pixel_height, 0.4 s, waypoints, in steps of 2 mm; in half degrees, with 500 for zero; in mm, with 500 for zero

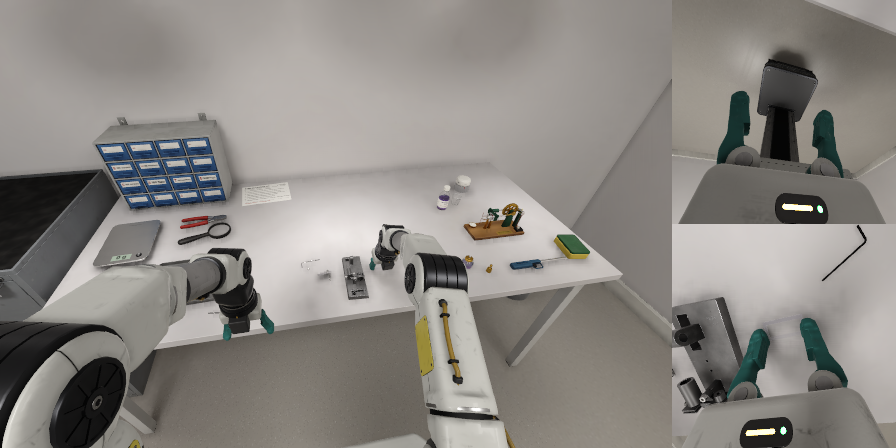R 146 726 666, -6 94 33, 98 0 19, 36. L -183 565 334, 0 100 0, 99 0 17, 72. Camera 1493, 0 64 77, 100 0 0

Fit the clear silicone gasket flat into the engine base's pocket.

R379261385505501501506 L248329464500500500500
